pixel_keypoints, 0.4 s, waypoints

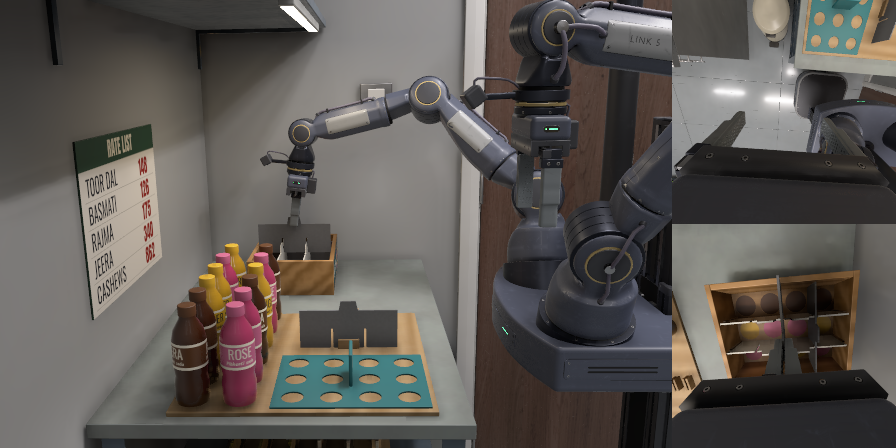R -105 -8 1625, -12 97 22, 3 -22 97, 2. L 261 -22 842, 2 97 23, 5 -23 97, 110. Base. Camera 510, -2 -97 -23

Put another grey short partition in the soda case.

R463436503457506505458504501 L701336500685460500710490500 B500500500
